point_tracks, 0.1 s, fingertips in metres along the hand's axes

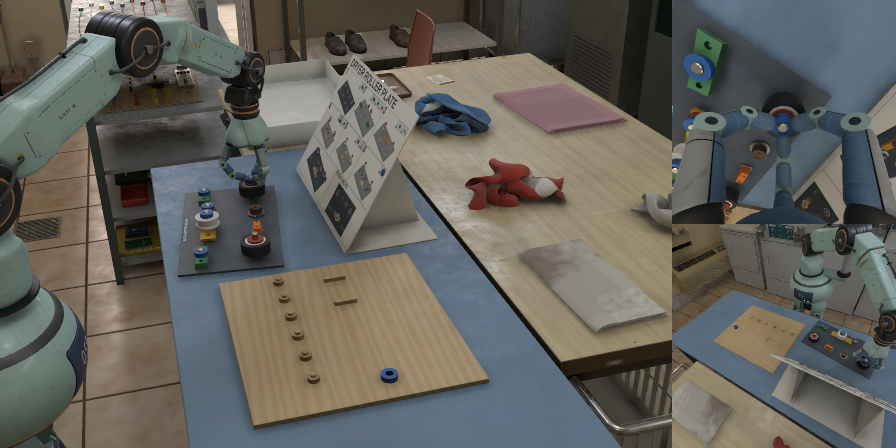R -184 -98 1857, 3 88 47, 99 -9 10, 20, tips 0 -19 132, 15 9 132, -15 8 133. Base. Camera 1685, -4 -88 -47
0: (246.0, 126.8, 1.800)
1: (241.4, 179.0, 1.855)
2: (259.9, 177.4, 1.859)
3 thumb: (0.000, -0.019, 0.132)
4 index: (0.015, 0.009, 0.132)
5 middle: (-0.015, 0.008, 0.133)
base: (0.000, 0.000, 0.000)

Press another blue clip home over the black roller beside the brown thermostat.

0: (246.2, 127.4, 1.802)
1: (245.1, 179.2, 1.857)
2: (256.7, 178.2, 1.860)
3 thumb: (0.000, -0.010, 0.128)
4 index: (0.004, 0.003, 0.126)
5 middle: (-0.003, 0.002, 0.125)
